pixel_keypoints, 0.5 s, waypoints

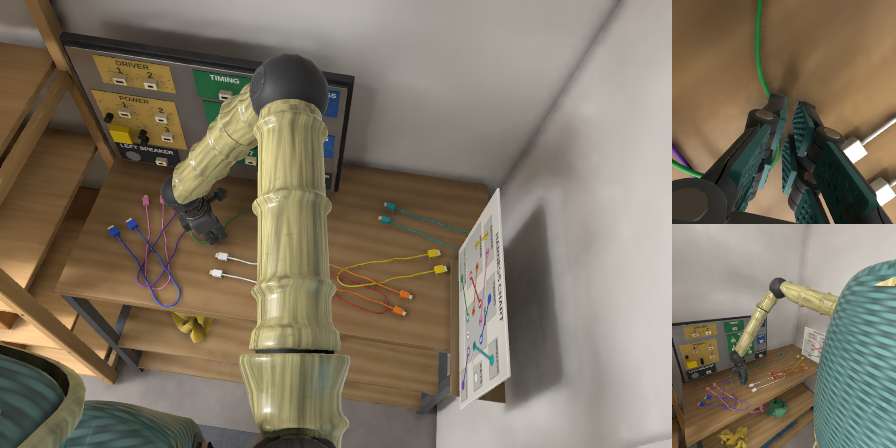R -319 26 1325, 11 42 90, 46 78 -42, 10. Camera 1954, 8 -52 -85

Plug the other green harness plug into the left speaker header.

R363479492376499495382520490
